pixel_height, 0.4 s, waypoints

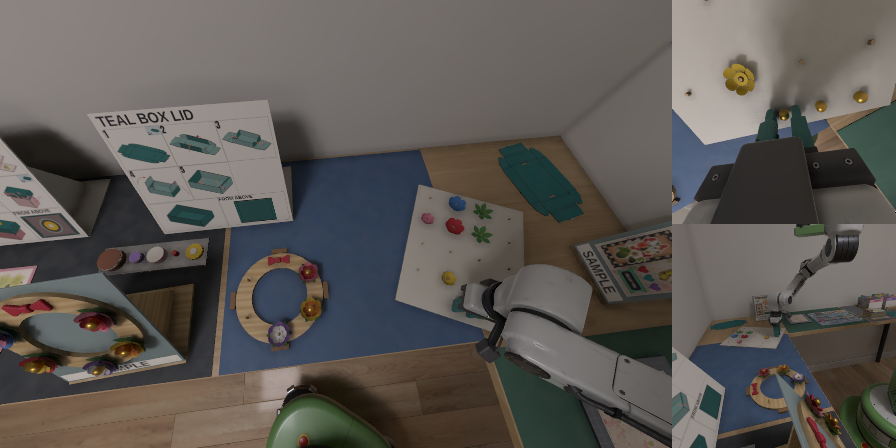R 295 551 34, 0 100 0, 93 0 -38, 22. Base. Head 29 66. Camera 575, 0 91 41, 100 0 0

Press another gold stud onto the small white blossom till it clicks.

R463307025500500500480 B500500500
